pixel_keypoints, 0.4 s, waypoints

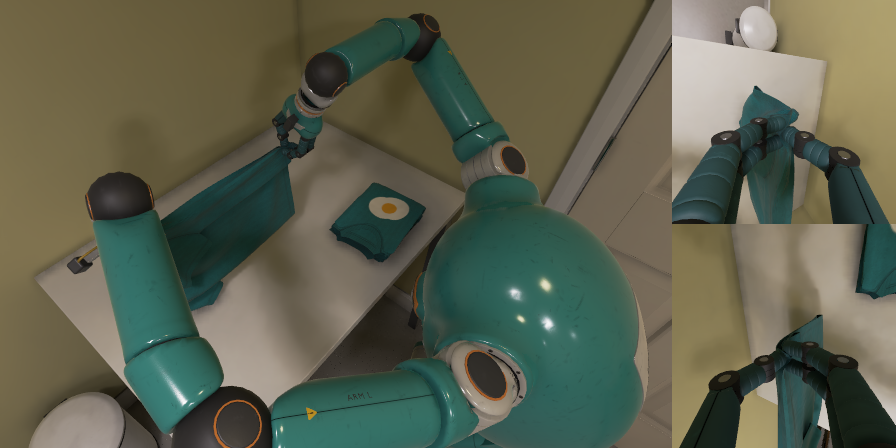R -106 -170 911, -38 34 86, 67 74 1, 0, tips 0 -6 143, 12 7 144, -12 8 145. L -352 51 713, -39 33 86, -66 -75 -2, 0, tips 0 7 143, 12 -6 145, -12 -7 145. Base. Camera 1646, 1 -66 -75

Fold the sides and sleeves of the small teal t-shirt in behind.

R457346546437382541445396541t500518490i500487494m500484493 L285515559283540551291552551t500482490i500515493m500515493
